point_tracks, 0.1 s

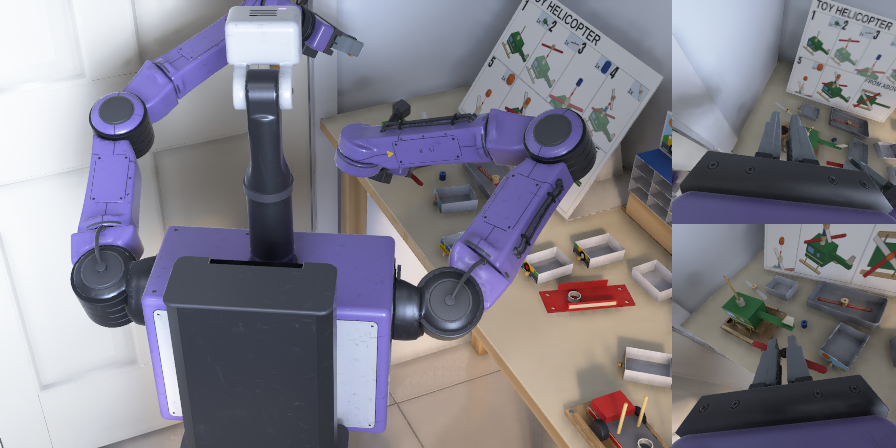R 129 -116 1791, 42 3 91, 86 31 -41, 13. L 30 -339 1836, 71 15 68, 53 51 -67, 14. Base. Camera 1074, 0 -79 -61
0: (380.1, 154.1, 1.682)
1: (396.8, 157.6, 1.797)
2: (412.9, 162.7, 1.784)
10: (304.3, 25.9, 1.754)
11: (355.6, 48.0, 1.825)
12: (345.9, 41.0, 1.847)
base: (0.000, 0.000, 0.000)

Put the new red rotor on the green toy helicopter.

0: (389.8, 139.6, 1.680)
1: (399.3, 142.7, 1.798)
2: (409.7, 144.6, 1.792)
10: (304.3, 25.9, 1.754)
11: (353.6, 46.5, 1.829)
12: (347.9, 42.4, 1.843)
